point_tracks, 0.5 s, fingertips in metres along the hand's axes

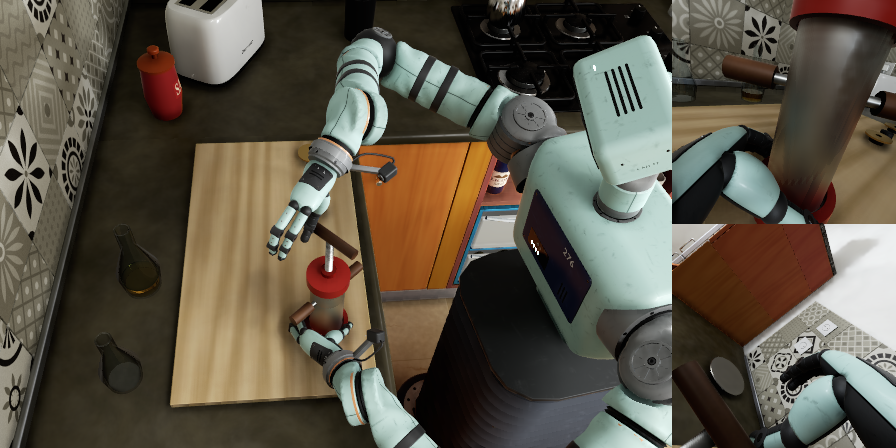R -60 26 822, -34 83 43, -41 28 -87, 60, tips 15 5 105, 18 78 105, 3 78 105. L -22 176 1041, 16 -30 94, 98 19 -10, 71, tips 14 6 105, 18 -78 105, 5 -79 106. Base. Camera 1868, 4 -62 -78
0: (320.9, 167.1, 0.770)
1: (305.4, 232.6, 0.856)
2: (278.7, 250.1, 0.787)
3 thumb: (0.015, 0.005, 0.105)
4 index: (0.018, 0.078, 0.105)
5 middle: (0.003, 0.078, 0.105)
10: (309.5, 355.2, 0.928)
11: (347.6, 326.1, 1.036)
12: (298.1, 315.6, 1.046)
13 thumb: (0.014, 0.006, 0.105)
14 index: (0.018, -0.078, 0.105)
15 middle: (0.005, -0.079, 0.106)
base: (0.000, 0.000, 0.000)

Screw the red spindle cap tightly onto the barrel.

0: (365.3, 156.7, 0.788)
1: (347.0, 221.3, 0.878)
2: (323.6, 239.4, 0.803)
3 thumb: (0.011, -0.001, 0.104)
10: (309.6, 355.9, 0.932)
11: (343.4, 325.9, 1.041)
12: (302.1, 317.2, 1.049)
13 thumb: (0.011, -0.036, 0.104)
14 index: (0.017, -0.048, 0.102)
15 middle: (0.002, -0.063, 0.104)
